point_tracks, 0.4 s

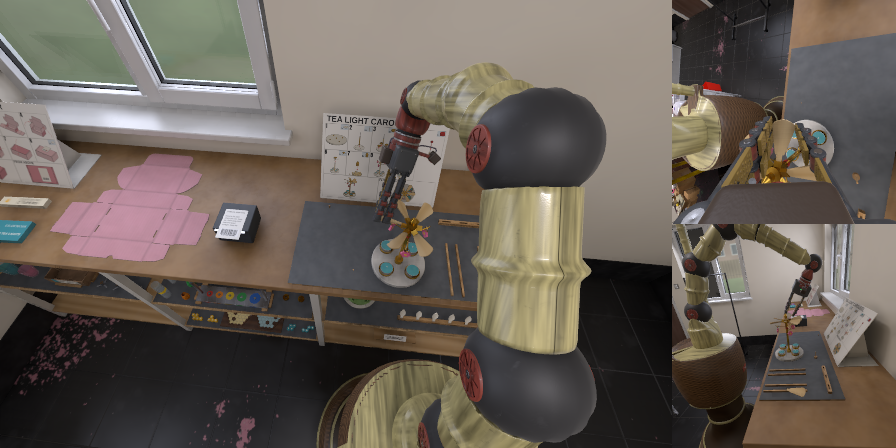R 119 -34 776, -24 86 45, -6 -47 88, 36. Base. Camera 865, 0 -57 -82
0: (395.6, 166.9, 0.722)
1: (382.6, 214.9, 0.751)
2: (378.4, 205.7, 0.800)
base: (0.000, 0.000, 0.000)

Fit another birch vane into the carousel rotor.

0: (394.0, 167.7, 0.723)
1: (380.0, 212.6, 0.767)
2: (378.5, 209.3, 0.785)
